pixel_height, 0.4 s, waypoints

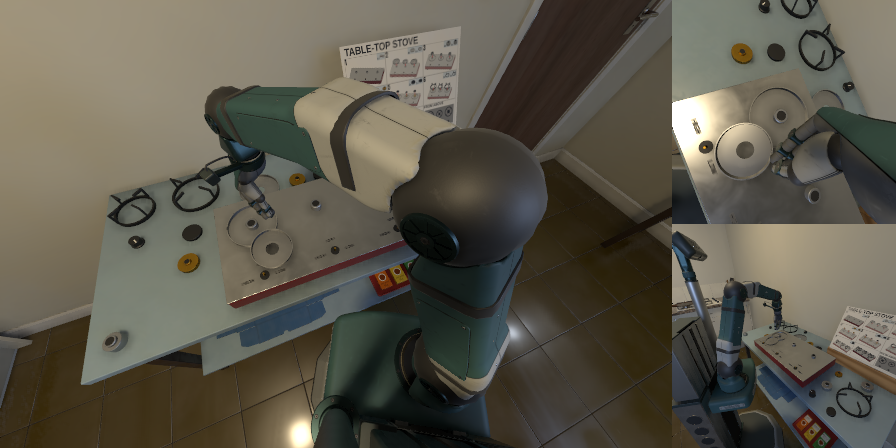R -160 458 326, 40 84 -37, -62 54 57, 0, tips 14 44 123, 22 53 125, 4 52 125. Base. Camera 658, 0 84 54, 100 0 0

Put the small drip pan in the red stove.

R271226159529498532500t501502499i500498499m500499500 B500500500
